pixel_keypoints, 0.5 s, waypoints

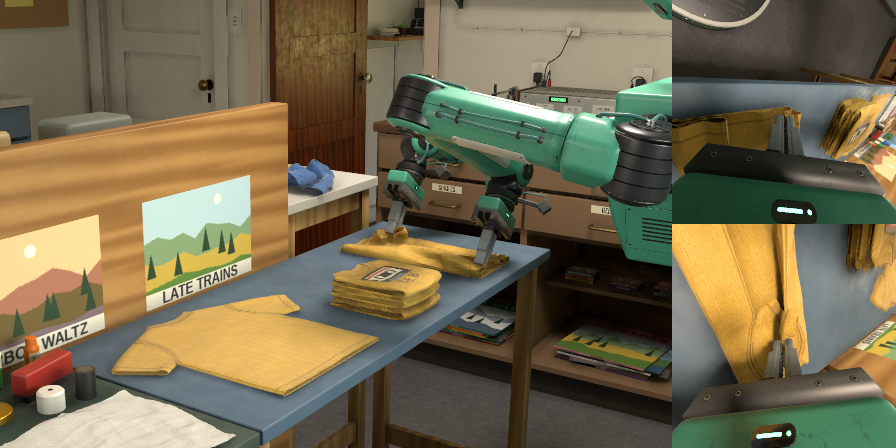R 124 13 2046, -31 91 -26, -45 -38 -81, 4. L 296 74 1888, -34 91 -25, -45 -39 -80, 3. Base. Camera 579, 1 -97 -25

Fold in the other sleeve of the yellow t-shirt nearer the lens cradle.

R573449509559523506553514504 L662481506641552501646561503 B500500500
